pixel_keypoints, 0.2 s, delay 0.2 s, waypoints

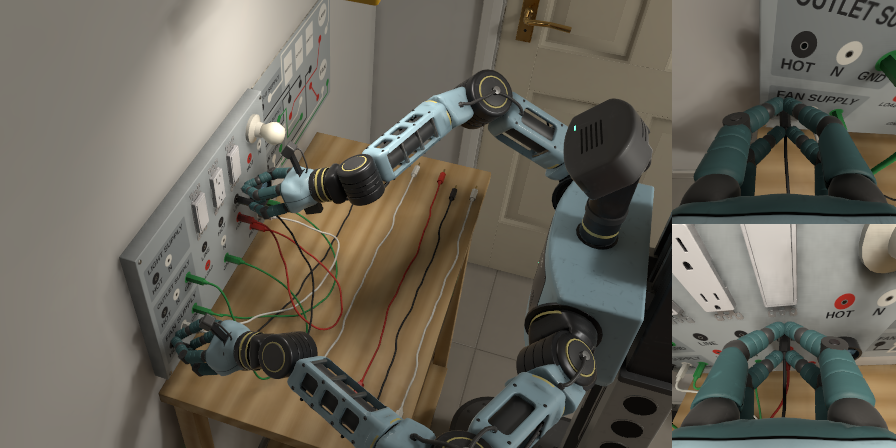R -150 -53 1365, -87 10 48, 33 -60 73, 0, tips 19 -5 132, 19 7 132, -19 9 131, -19 -9 132. L -248 201 1249, -80 2 60, 36 -77 52, 0, tips 19 5 132, 19 -6 133, -19 -6 132, -19 10 132. Base. Camera 1169, 0 -70 -71

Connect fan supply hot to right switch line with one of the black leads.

R470443502414458502418449502t500504498i500493497m500491497r500509496 L402685501353669501347684501t500492497i500513494m500510496r500489496 B500500500
